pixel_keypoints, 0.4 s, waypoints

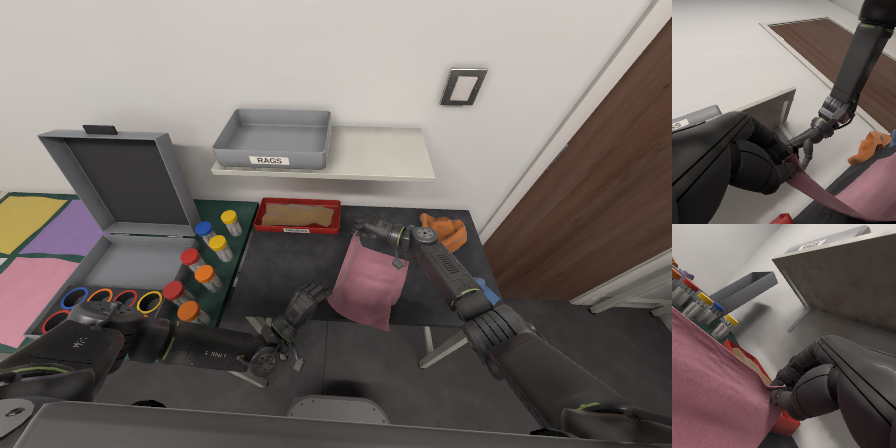R 65 26 772, -58 20 79, -64 -72 -28, 0, tips 14 36 103, 18 47 106, 4 44 104, -11 40 102, -23 42 92. L -25 184 648, 59 -22 77, -31 82 47, 0, tips 13 -41 102, 18 -49 106, 3 -45 104, -10 -42 101, -23 -43 92. Base. Camera 709, 0 -63 -78

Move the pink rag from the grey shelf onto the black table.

R573498462546517471542510473t502519491i498486494m500497498r500500500l500500500 L487645453515614464519606464t502486493i499515494m500505498r500500500l500500500 B500500500
